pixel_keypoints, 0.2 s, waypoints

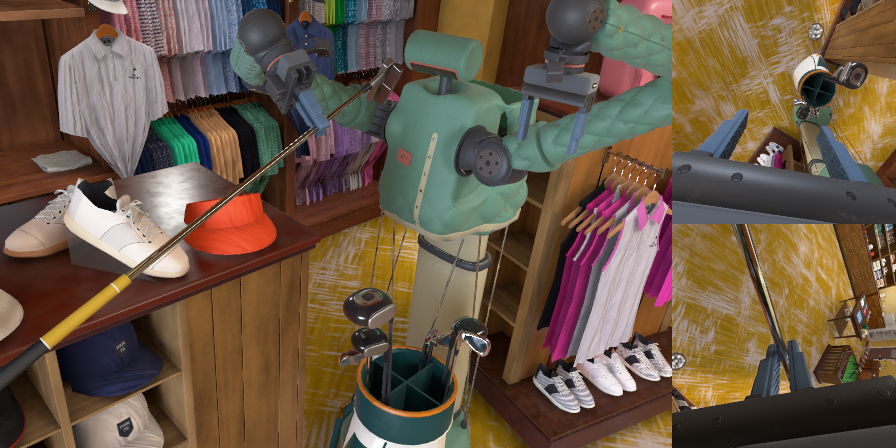R -26 -167 998, 51 83 -24, 25 -40 -88, 11. L 370 -148 1024, -5 89 46, -74 -34 58, 82. Camera 1996, 5 -89 -46

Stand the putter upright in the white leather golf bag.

R493272529530352529531345538 L725269500683361501738383500
